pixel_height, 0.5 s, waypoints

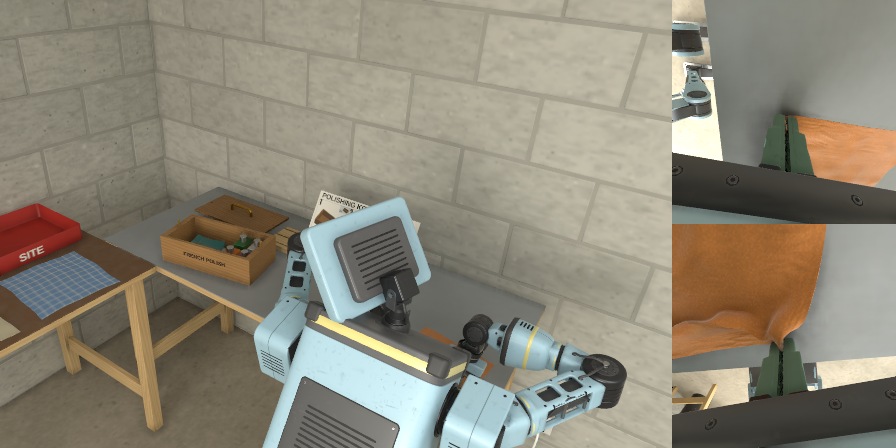R 387 1112 1100, -22 97 -10, 84 14 -53, 2. L 221 1111 1235, 17 98 9, 62 -18 77, 2. Base. Camera 1137, 3 48 88, 100 -6 0

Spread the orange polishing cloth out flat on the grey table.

R450389024500500500515 L387354024500500500515 B500500500
